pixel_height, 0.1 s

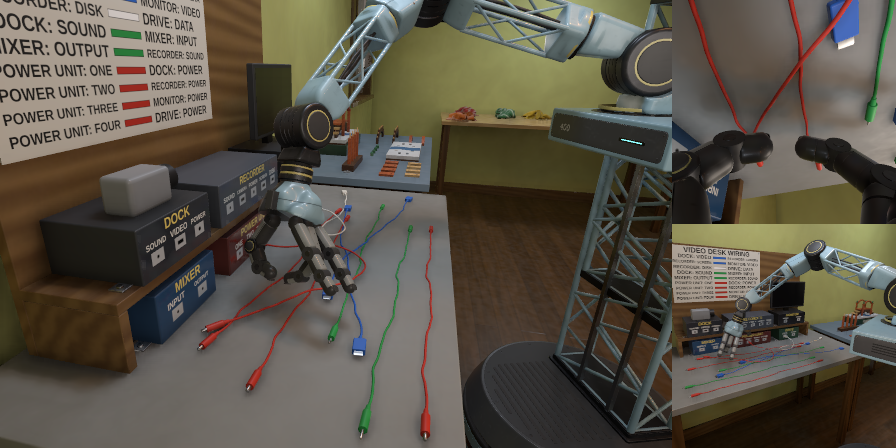R -92 359 659, -13 91 -38, 86 -9 -50, 19, tips 0 -22 158, 30 125 157, 0 20 160, -30 122 159. Camera 421, 1 35 94, 100 -2 0

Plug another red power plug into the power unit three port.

R273293067500490500501t500500500i500500500m500500500r500503497
